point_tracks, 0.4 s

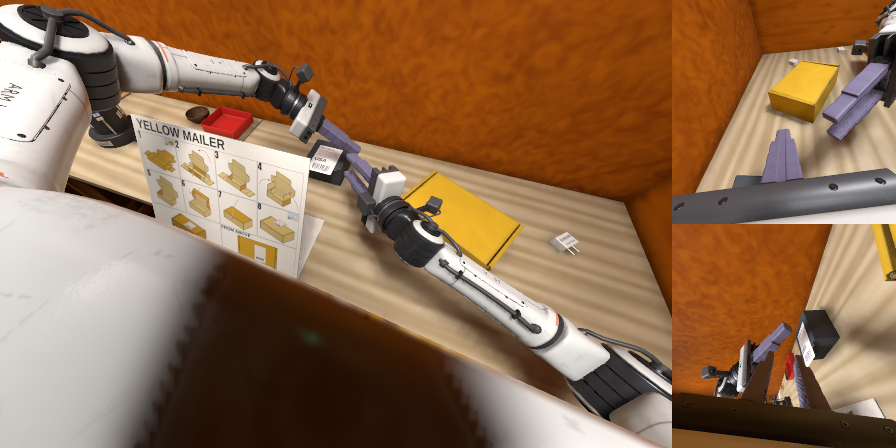R 37 -137 535, -38 -66 65, -9 73 68, 34. L 49 -197 593, 80 44 40, -20 82 -53, 0. Base. Head 24 57. Camera 1343, 0 -54 -84
0: (375.2, 194.2, 0.457)
1: (352.1, 154.9, 0.517)
2: (349.0, 175.4, 0.554)
10: (315.6, 120.4, 0.546)
11: (353.0, 151.2, 0.588)
12: (354.2, 146.3, 0.598)
base: (0.000, 0.000, 0.000)
head: (0.421, 1.000)

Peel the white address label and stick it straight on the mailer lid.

0: (349.6, 209.7, 0.517)
1: (331.9, 171.7, 0.574)
2: (329.8, 189.0, 0.611)
10: (355.4, 127.1, 0.530)
11: (390.4, 160.1, 0.568)
12: (391.4, 154.8, 0.579)
